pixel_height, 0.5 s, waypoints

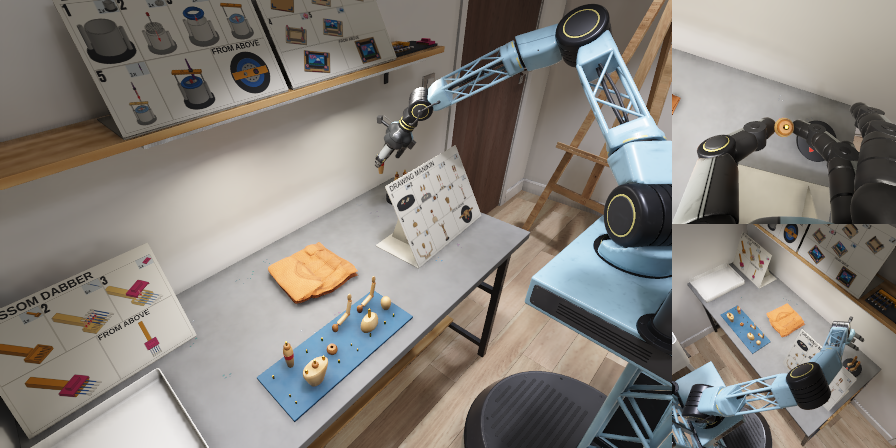R 139 647 1358, -42 85 32, 54 -5 84, 19, tips 0 -23 175, 30 95 176, 0 20 177, -30 95 176. Base. Camera 880, -3 57 82, 100 6 0

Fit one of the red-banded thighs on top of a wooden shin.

R397154208500522500485t500514495i500501500m500479491r500500500 B500500500
